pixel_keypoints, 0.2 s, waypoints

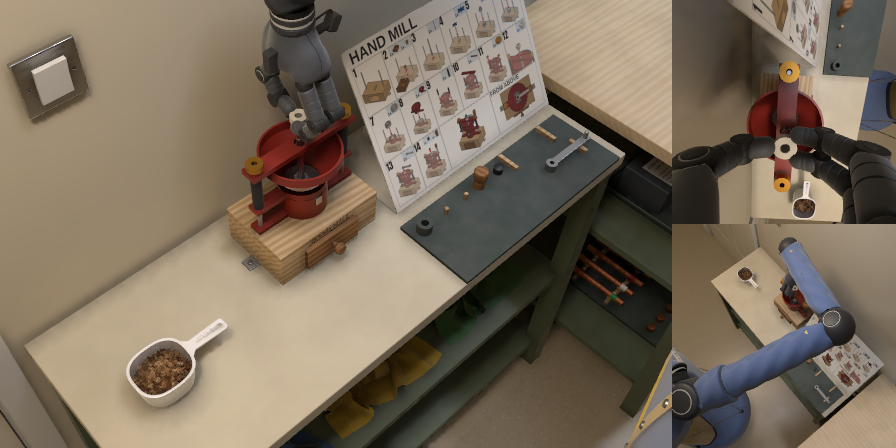R -56 -154 1210, 0 62 78, 67 58 -46, 15, tips 0 -21 158, 15 16 160, -15 17 160. Base. Camera 1095, 0 -63 -78

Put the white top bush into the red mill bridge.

R458252502457340499466351504t500508496i500492496m500493497 B500500500
